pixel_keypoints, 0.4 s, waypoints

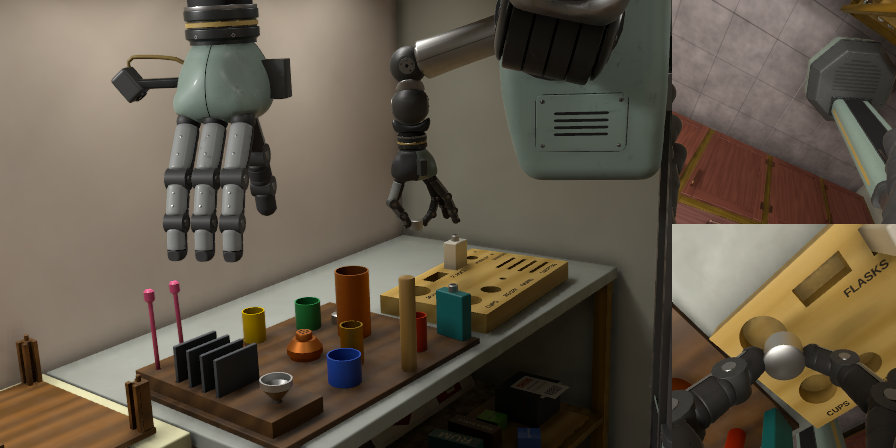R 164 -10 1781, 7 97 25, 96 -14 26, 20, tips 0 -20 144, 23 78 145, 0 18 146, -23 78 145. L -83 -5 738, 5 97 24, 24 -24 94, 126, tips 0 76 145, 23 -74 147, 0 -74 147, -23 -74 147. Base. Camera 599, -5 -97 -24

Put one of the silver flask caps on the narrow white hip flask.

R604401539601484539611481540t500513495i500500500m500480492r500500500 L390277500 B500500500
